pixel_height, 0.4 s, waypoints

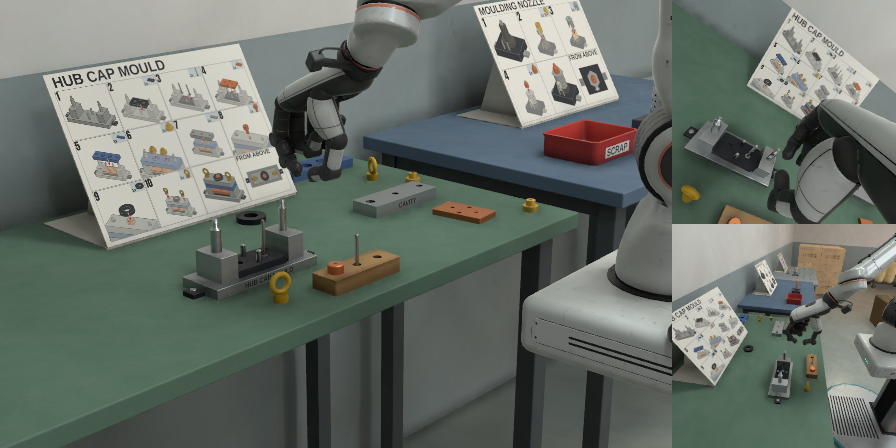R -47 458 1582, -4 100 0, -65 -3 76, 7, tips 24 46 155, 25 88 157, 9 62 106, -14 57 94, -30 55 84. Base. Camera 608, 0 32 95, 100 1 0

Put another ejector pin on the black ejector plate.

R359224085502551498500t500500500i500500500m500500499r500500500l500500500 B500500500
